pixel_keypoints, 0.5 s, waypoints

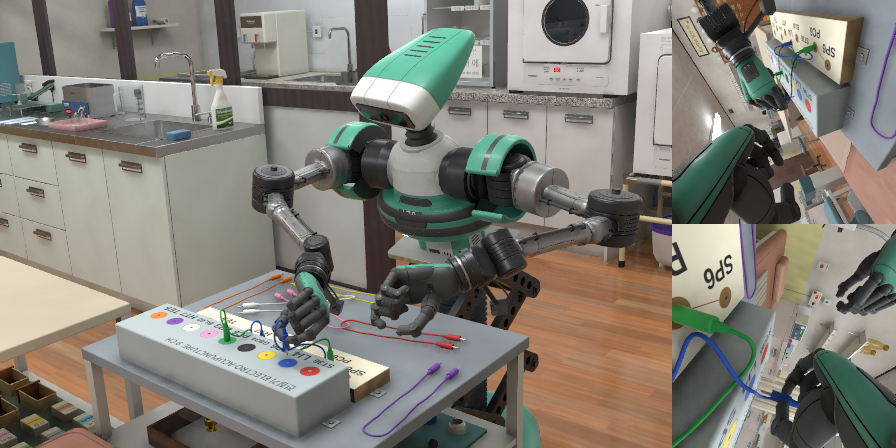R -92 198 1322, -67 58 -46, 63 11 -77, 1, tips 18 35 106, 19 56 108, 7 45 62, -10 43 55, -22 42 51. L 78 165 1204, -57 63 -53, 75 14 -64, 12, tips 17 -28 107, 17 -66 108, 6 -43 74, -10 -40 66, -22 -40 59. Base. Camera 676, -5 -96 -28

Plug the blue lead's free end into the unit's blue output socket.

R494622503443685501448688504t501507497i501494497m500500500r500499500l501499501 L589581500559662499540654501t500501500i500500500m500500499r500500499l500500500 B500499500
